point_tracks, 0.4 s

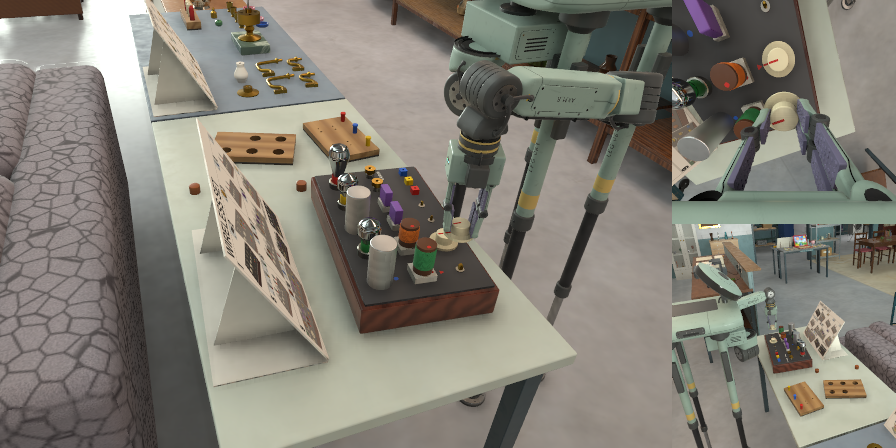R 220 -4 945, -4 80 60, 100 7 -3, 32. Base. Camera 727, 3 -80 -60
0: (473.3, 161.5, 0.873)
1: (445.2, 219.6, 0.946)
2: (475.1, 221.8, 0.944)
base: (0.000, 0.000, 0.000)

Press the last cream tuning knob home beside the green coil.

0: (477.3, 194.0, 0.898)
1: (452.8, 248.2, 0.971)
2: (476.0, 250.8, 0.967)
